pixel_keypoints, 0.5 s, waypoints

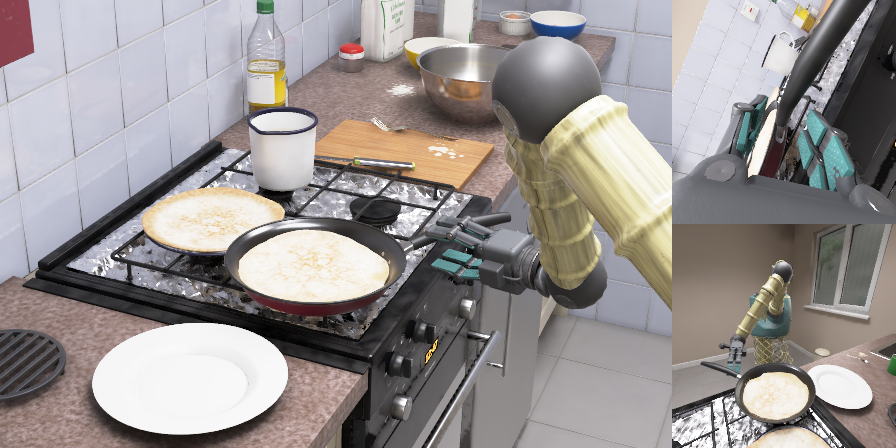R 172 33 1756, -75 -20 63, 20 84 51, 52. Camera 904, 1 -89 -45

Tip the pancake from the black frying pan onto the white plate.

R646547519581497520586547517
